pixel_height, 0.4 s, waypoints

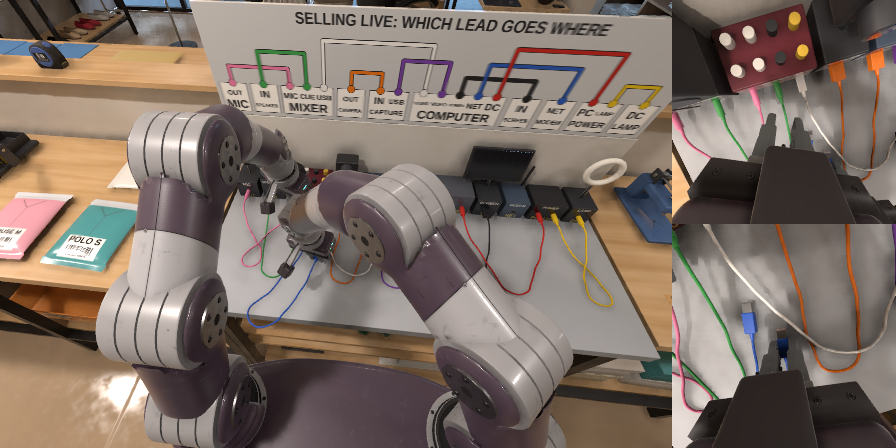R -45 637 401, 9 97 24, 94 0 -35, 14. L -91 577 530, 17 95 27, 84 0 -54, 24. Base. Camera 652, 0 79 62, 100 0 0

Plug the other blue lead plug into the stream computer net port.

R316251026500500500486 L300199075 B500500500
